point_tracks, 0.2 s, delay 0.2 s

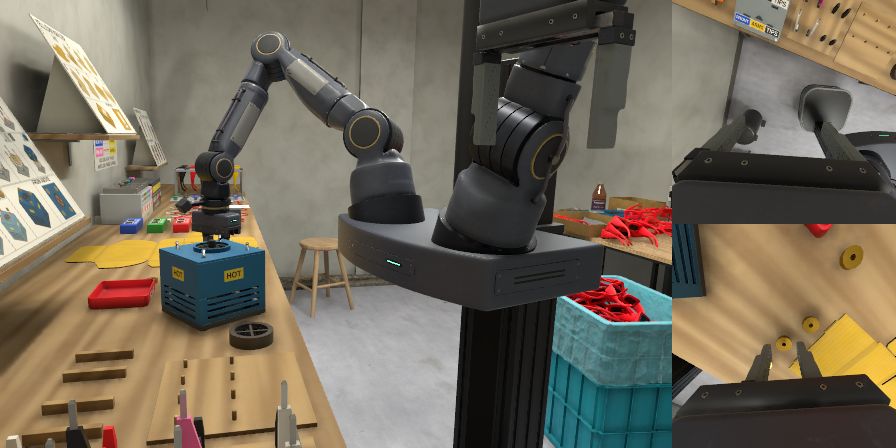R -278 92 1170, -2 98 17, -85 -11 52, 35. L 171 -78 429, -2 98 17, -47 -16 87, 110. Base. Camera 337, 2 -98 -17
0: (214.6, 211.4, 1.149)
1: (224.3, 264.1, 1.156)
2: (207.2, 260.5, 1.185)
10: (548.0, -18.7, 0.408)
11: (480.6, 131.3, 0.485)
12: (606.8, 131.6, 0.372)
base: (0.000, 0.000, 0.000)

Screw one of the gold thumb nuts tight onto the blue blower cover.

0: (214.9, 221.2, 1.153)
1: (224.7, 273.7, 1.160)
2: (207.5, 269.9, 1.189)
10: (547.8, -18.7, 0.408)
11: (480.4, 131.3, 0.485)
12: (606.5, 131.6, 0.372)
